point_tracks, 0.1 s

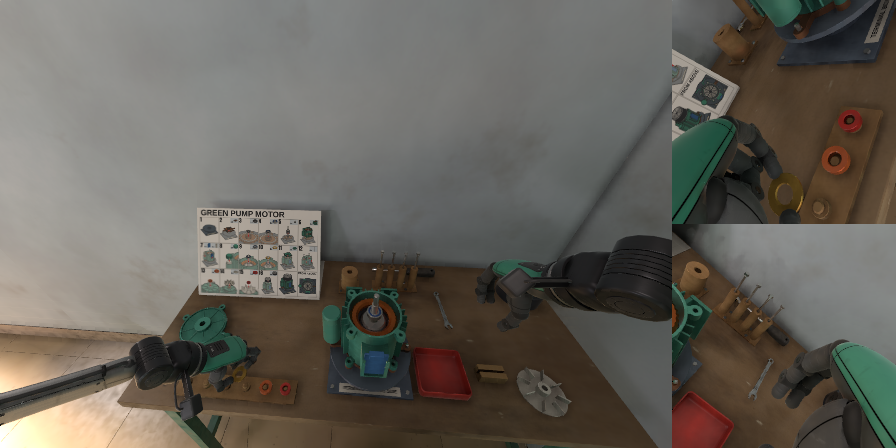R 280 152 435, 1 82 57, -2 -57 82, 39, tips 15 20 124, 24 74 126, 6 73 125, -10 40 66, -21 39 59. L -224 352 578, 1 82 58, -69 42 -59, 16, tips 17 -25 107, 17 -67 107, 6 -44 64, -10 -41 58, -22 -41 52. Base. Camera 691, 0 -82 -57
0: (522.5, 258.7, 0.367)
1: (503.6, 324.1, 0.411)
2: (485.2, 295.3, 0.460)
3: (0.015, 0.020, 0.124)
4: (0.024, 0.074, 0.126)
5: (0.006, 0.073, 0.125)
6: (-0.010, 0.040, 0.066)
7: (-0.021, 0.039, 0.059)
10: (225.6, 346.1, 0.509)
11: (232.0, 379.4, 0.567)
12: (246.2, 367.4, 0.589)
13: (0.017, -0.025, 0.107)
14: (0.017, -0.067, 0.107)
15: (0.006, -0.044, 0.064)
16: (-0.010, -0.041, 0.058)
17: (-0.022, -0.041, 0.052)
base: (0.000, 0.000, 0.000)

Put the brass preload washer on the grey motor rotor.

0: (522.7, 258.7, 0.367)
1: (503.7, 324.1, 0.411)
2: (485.3, 295.4, 0.460)
4: (0.023, 0.074, 0.126)
6: (-0.010, 0.040, 0.065)
10: (217.8, 330.0, 0.477)
11: (228.7, 364.8, 0.539)
12: (237.7, 357.6, 0.551)
13: (0.017, -0.027, 0.105)
14: (0.018, -0.063, 0.106)
15: (0.006, -0.045, 0.064)
16: (-0.011, -0.042, 0.058)
17: (-0.021, -0.040, 0.053)
base: (0.000, 0.000, 0.001)
